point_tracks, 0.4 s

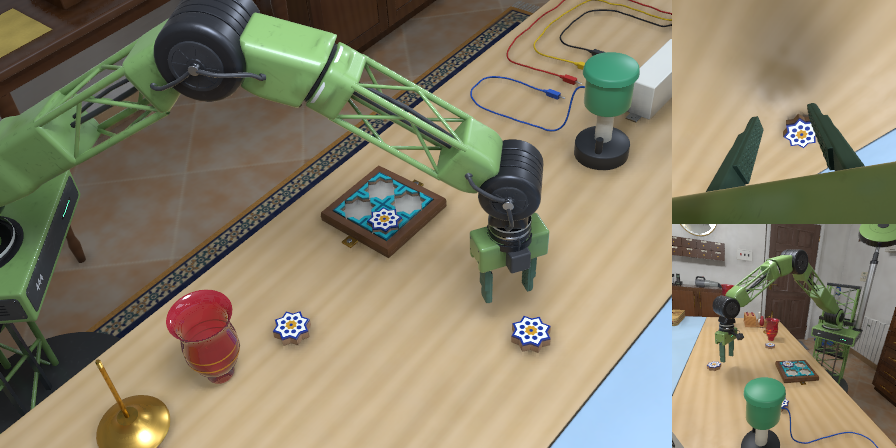R 279 109 1344, 12 71 70, 96 -27 11, 59. Base. Camera 1098, -13 -71 -69
0: (508.0, 238.5, 1.260)
1: (483.3, 296.5, 1.339)
2: (528.7, 283.1, 1.348)
base: (0.000, 0.000, 0.000)

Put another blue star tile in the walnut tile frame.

0: (528.6, 256.3, 1.246)
1: (502.2, 313.4, 1.326)
2: (549.4, 302.0, 1.331)
